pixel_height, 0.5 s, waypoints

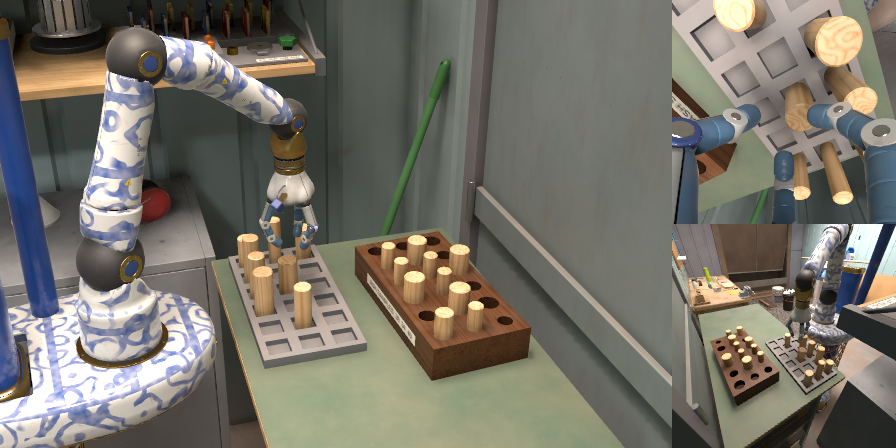R -89 833 1486, 1 100 0, -73 1 68, 43, tips 0 -30 147, 25 15 147, -26 15 147. Base. Camera 989, 0 48 88, 100 0 0

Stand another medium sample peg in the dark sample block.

R255244135500501501501t500500500i500500500m500500500 B500500500
